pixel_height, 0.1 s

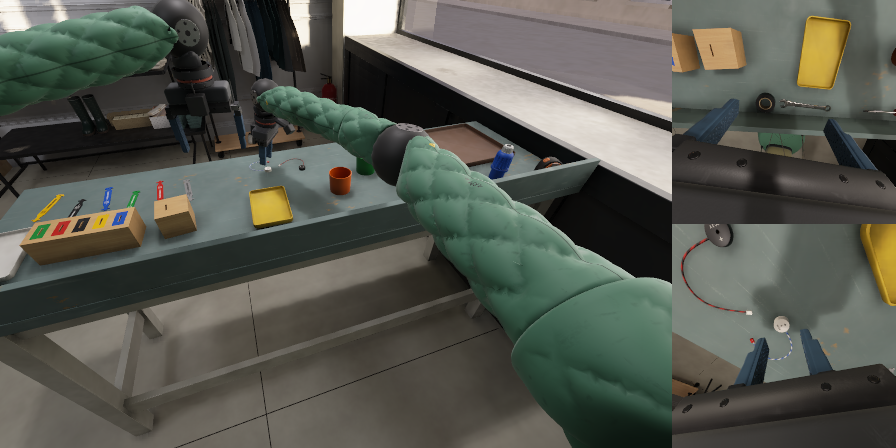R -237 490 883, -17 99 3, -18 0 -98, 42. L -264 292 586, 0 100 0, 99 0 17, 110. Camera 543, 0 67 74, 100 0 0

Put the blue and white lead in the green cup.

R265158049500500500500 L213143251
